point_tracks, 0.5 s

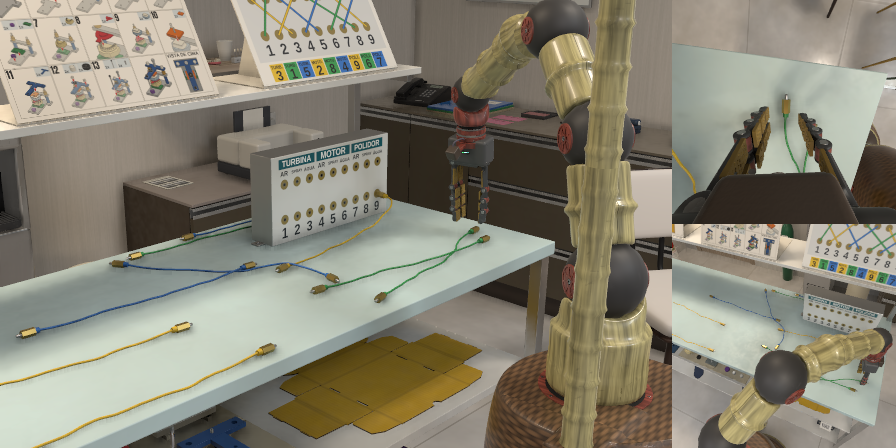R 306 -27 2038, 5 92 38, 83 18 -53, 44. Base. Camera 1467, 0 -95 -30
0: (469.8, 161.0, 1.992)
1: (456.7, 208.7, 2.056)
2: (482.3, 213.5, 2.021)
base: (0.000, 0.000, 0.000)

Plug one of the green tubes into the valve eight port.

0: (469.6, 165.1, 1.996)
1: (457.6, 212.5, 2.060)
2: (481.9, 217.9, 2.021)
